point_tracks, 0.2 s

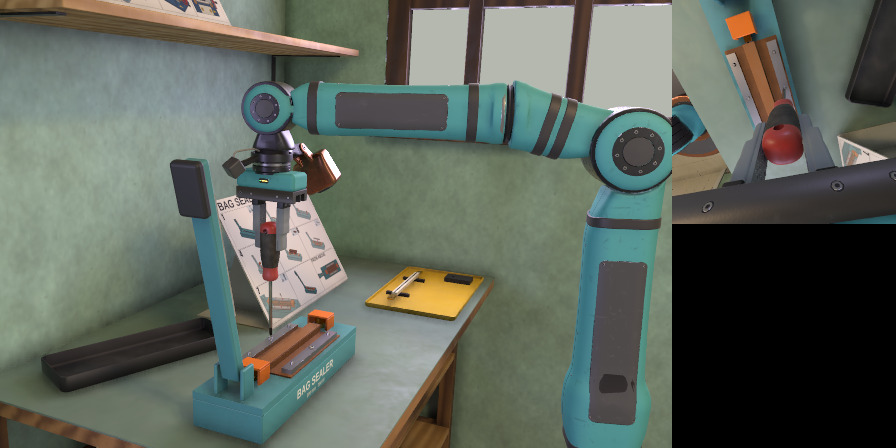R -111 30 1067, -3 98 21, -89 -12 43, 31. Camera 1305, 3 -98 -21
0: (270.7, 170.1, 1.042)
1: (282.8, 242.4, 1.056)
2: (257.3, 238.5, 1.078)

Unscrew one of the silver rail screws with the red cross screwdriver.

0: (271.5, 174.7, 1.043)
1: (282.1, 245.7, 1.065)
2: (258.4, 243.8, 1.071)
